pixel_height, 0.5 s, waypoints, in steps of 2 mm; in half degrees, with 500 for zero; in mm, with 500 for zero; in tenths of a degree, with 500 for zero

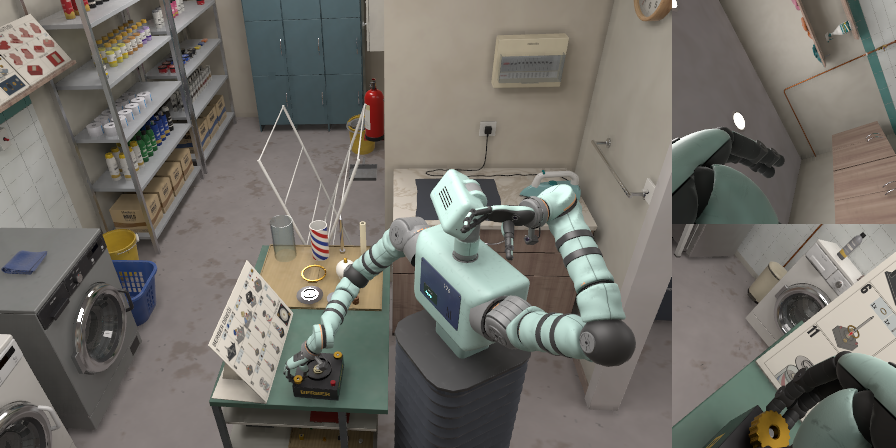R -204 1401 1137, 1 100 -1, -100 1 -1, 22, tips 12 21 104, 20 56 105, 5 55 105. L 260 629 822, -50 21 -84, 81 44 -38, 81, tips 13 10 103, 18 -89 104, 3 -90 105. Base. Camera 2340, -3 57 82, 100 6 0

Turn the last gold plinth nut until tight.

R297378470502613501485t502517495i498491497m500493497 L487241855t500500500i500500500 B501500500
